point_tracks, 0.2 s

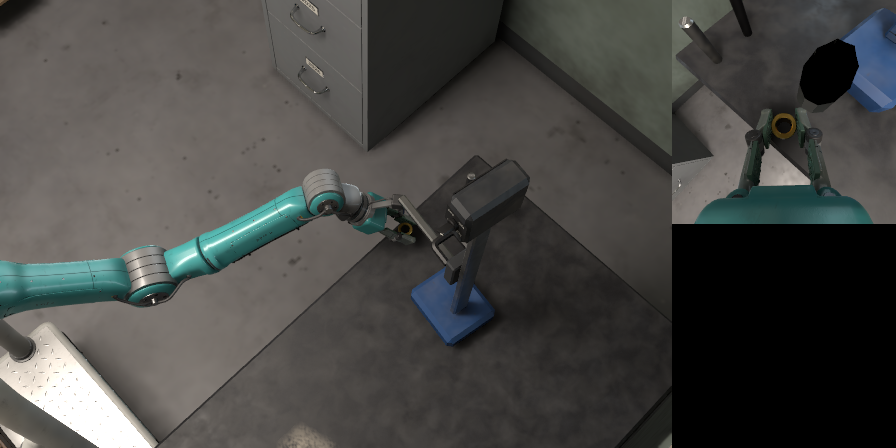R 149 15 1952, 74 32 59, -8 92 -39, 29. Camera 1841, -3 -39 -92
0: (364.8, 211.3, 1.881)
1: (406.7, 219.3, 1.961)
2: (405.5, 240.8, 1.942)

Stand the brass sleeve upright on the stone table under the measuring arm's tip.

0: (365.2, 211.8, 1.880)
1: (407.0, 221.5, 1.959)
2: (406.0, 239.5, 1.943)
